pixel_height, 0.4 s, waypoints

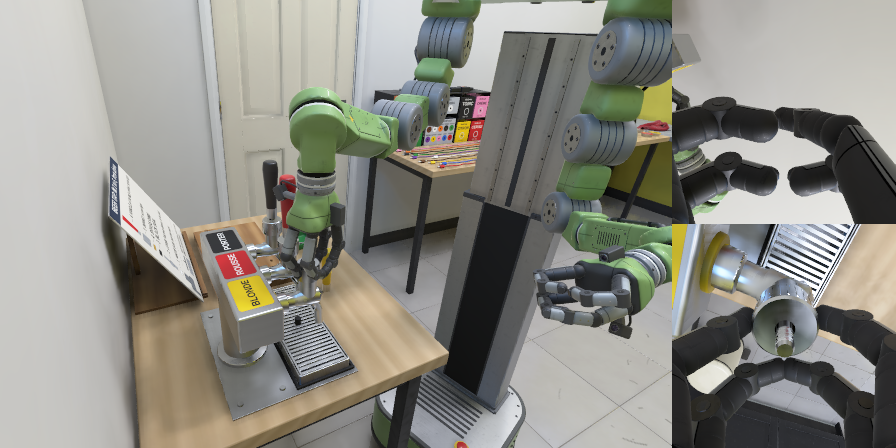R -21 365 551, 0 100 1, 60 -1 80, 33, tips 18 -24 146, 18 26 146, -18 4 140, -18 -5 140. L 297 312 393, -91 16 -39, 32 -35 -88, 0, tips 0 0 147, 18 -11 108, -18 -11 108, -18 11 108. Base. Camera 605, 2 45 89, 100 -4 0

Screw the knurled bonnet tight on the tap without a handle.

R306270241500605500486t500538480i500448467m500471479r500529479 L551311292500500500500t501499500i500499501m500499500r500499501 B500500500
